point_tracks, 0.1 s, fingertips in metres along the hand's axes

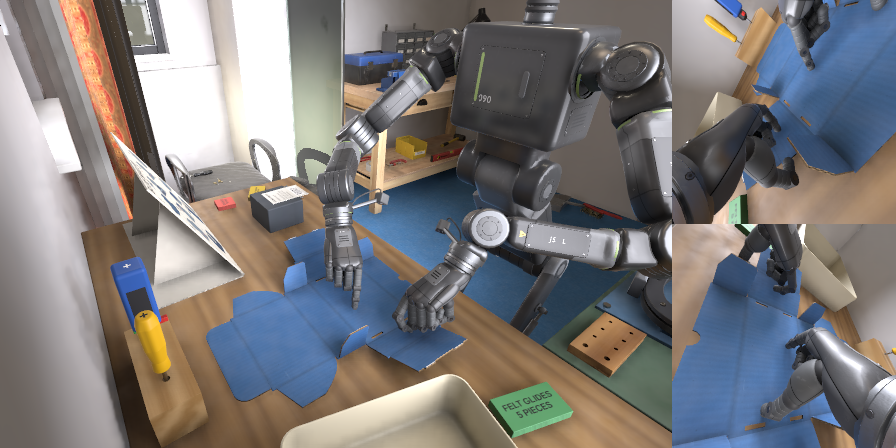R 29 139 824, -1 87 50, 17 49 -86, 69, tips 17 -12 121, 16 101 125, 6 44 74, -10 40 66, -21 39 60. L 169 202 713, 5 95 32, 95 -14 28, 28, tips 17 -17 107, 16 -78 108, 6 -43 74, -10 -41 66, -21 -39 60. Base. Camera 553, 0 -86 -51
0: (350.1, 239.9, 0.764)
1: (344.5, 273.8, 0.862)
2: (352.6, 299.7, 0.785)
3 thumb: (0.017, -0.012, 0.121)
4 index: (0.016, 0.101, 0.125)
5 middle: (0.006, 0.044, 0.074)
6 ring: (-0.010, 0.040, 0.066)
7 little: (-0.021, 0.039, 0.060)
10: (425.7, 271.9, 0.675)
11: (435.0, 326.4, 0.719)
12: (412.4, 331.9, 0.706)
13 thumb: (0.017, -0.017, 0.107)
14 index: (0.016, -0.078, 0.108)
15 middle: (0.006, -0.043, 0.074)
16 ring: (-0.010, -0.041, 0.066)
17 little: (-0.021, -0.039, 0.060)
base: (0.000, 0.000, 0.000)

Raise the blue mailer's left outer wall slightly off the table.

0: (351.8, 246.4, 0.778)
1: (346.9, 280.2, 0.870)
2: (354.2, 302.1, 0.808)
3 thumb: (0.019, -0.008, 0.123)
4 index: (0.021, 0.091, 0.128)
5 middle: (0.006, 0.043, 0.074)
6 ring: (-0.010, 0.040, 0.067)
10: (416.0, 265.0, 0.686)
11: (431.5, 322.5, 0.716)
12: (409.8, 328.2, 0.704)
13 thumb: (0.017, -0.018, 0.105)
14 index: (0.016, -0.078, 0.107)
17 little: (-0.021, -0.039, 0.059)
